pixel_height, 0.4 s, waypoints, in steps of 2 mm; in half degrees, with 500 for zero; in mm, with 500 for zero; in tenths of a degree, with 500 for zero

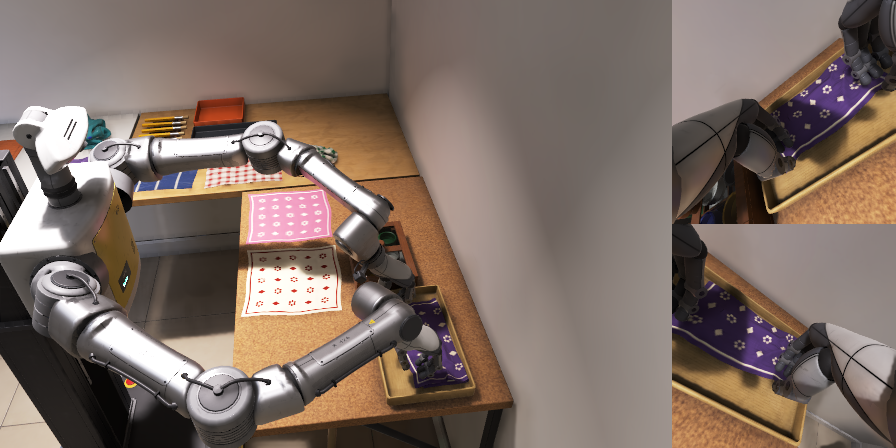R 131 980 728, -11 99 -1, 99 11 9, 13, tips 16 36 134, 25 65 135, 6 65 135, -11 66 131. L 99 980 900, -11 99 -1, -99 -11 -8, 13, tips 16 -36 134, 25 -65 135, 7 -65 135, -12 -66 131. Base. Camera 1805, -2 63 78, 100 4 0

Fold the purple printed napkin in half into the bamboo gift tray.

R423370405503500472501t500501500i500500500r500500500 L393304405503499473501t500501500i500500500m500500500r500500500 B500500500
